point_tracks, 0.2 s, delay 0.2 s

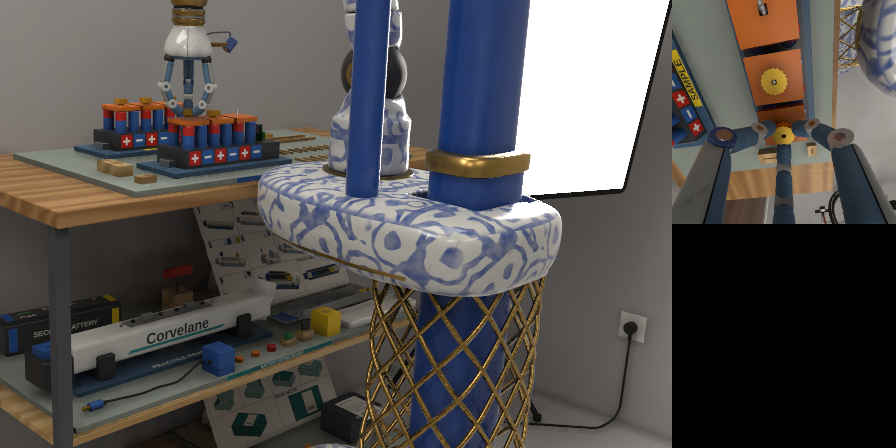R -274 -216 1597, -5 97 25, 14 25 -96, 21, tips 0 -19 146, 16 10 146, -16 9 146. Base. Camera 1186, 5 -97 -24
0: (187.3, 40.2, 1.567)
1: (187.0, 105.0, 1.616)
2: (186.6, 107.8, 1.577)
3: (0.000, -0.019, 0.146)
4: (0.016, 0.010, 0.146)
5: (-0.016, 0.009, 0.146)
base: (0.000, 0.000, 0.000)

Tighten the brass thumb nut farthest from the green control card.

0: (186.8, 40.0, 1.567)
1: (192.0, 105.8, 1.606)
2: (180.6, 106.5, 1.588)
3: (0.000, -0.011, 0.142)
4: (0.005, 0.004, 0.141)
5: (-0.005, 0.003, 0.141)
